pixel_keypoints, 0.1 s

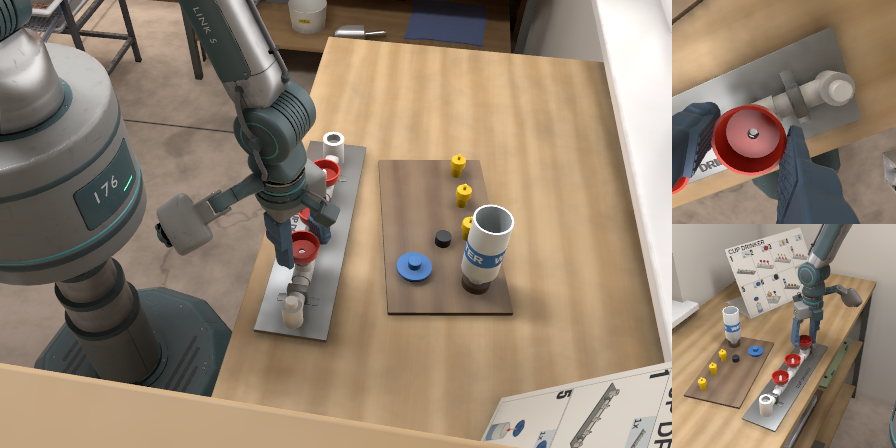R -71 46 902, 0 66 75, -76 49 -43, 51. Base. Camera 795, 0 -66 -75

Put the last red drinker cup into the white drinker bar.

R446469511468537507435569512 B500500500
